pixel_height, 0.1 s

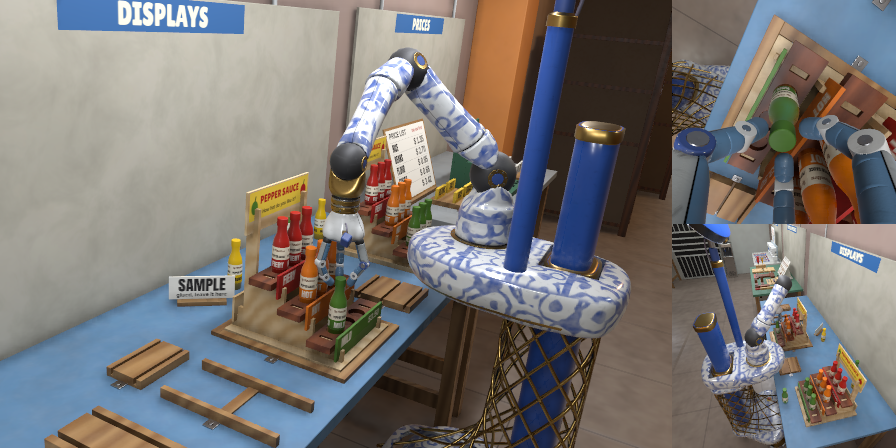R 55 532 1237, 2 100 -1, -88 3 47, 32, tips 0 -24 146, 21 12 147, -20 12 146. Base. Camera 715, 3 32 95, 100 -9 0

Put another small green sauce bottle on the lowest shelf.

R340270198500500500501t500500500i500500500m500500500 B500500500
